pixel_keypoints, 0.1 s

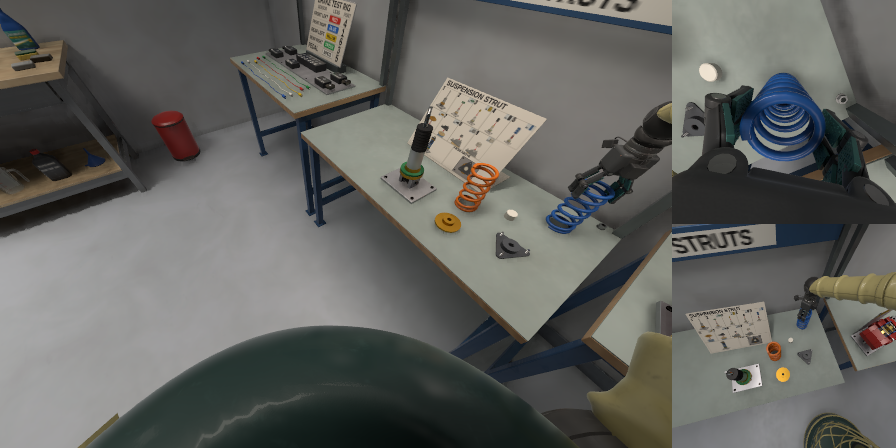R 782 -94 737, 1 64 77, 97 18 -16, 83. Base. Camera 660, 0 -64 -77

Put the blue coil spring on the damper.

R792398488739444488773452492 B500500500
